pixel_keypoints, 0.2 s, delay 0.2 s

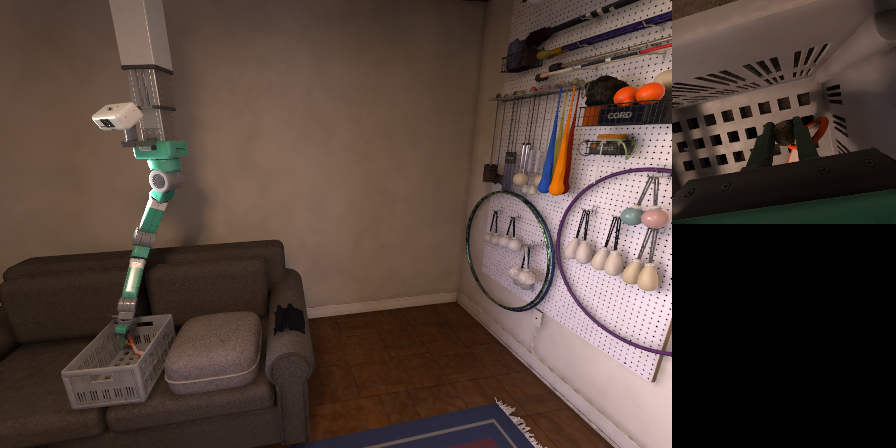R -1098 613 1583, -25 94 23, -13 -27 95, 26. Base. Camera 1552, -2 -96 -27

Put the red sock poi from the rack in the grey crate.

R292649502288681509290677494 B500500500
